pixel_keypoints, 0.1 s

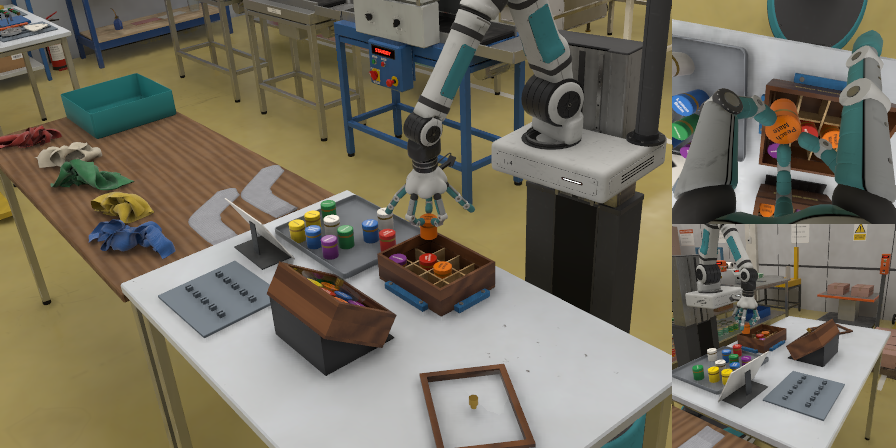R 228 -12 1897, 12 81 57, -15 58 -80, 36, tips 0 -27 133, 103 -33 138, 15 21 133, -15 21 133, -100 -33 139. Base. Camera 1044, -10 -87 -48

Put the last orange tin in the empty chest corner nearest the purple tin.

R589436502591490499591506506t500502498i503499497m498498498r502498499l500500499 B500500500
